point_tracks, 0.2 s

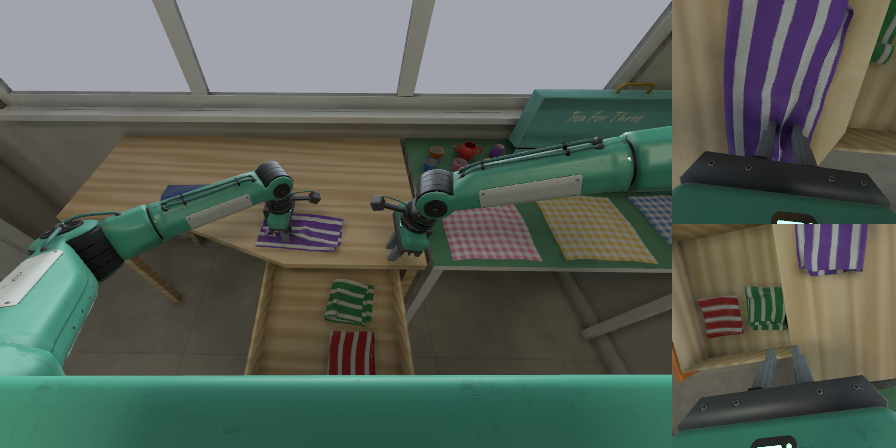R 138 67 661, -23 59 77, 0 -80 61, 23. L -143 27 787, 0 61 79, -9 79 -61, 24. Base. Head 0 52. Camera 1394, 0 -61 -79
0: (413.3, 221.2, 0.568)
1: (392.0, 257.9, 0.647)
2: (389.9, 242.8, 0.674)
10: (279.4, 205.0, 0.693)
11: (284.7, 238.4, 0.774)
12: (287.6, 226.4, 0.801)
base: (0.000, 0.000, 0.000)
head: (-0.002, 0.907)

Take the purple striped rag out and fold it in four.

0: (413.1, 221.2, 0.568)
1: (391.9, 257.9, 0.647)
2: (389.8, 242.8, 0.674)
10: (279.4, 205.0, 0.693)
11: (284.8, 237.7, 0.775)
12: (287.5, 227.0, 0.799)
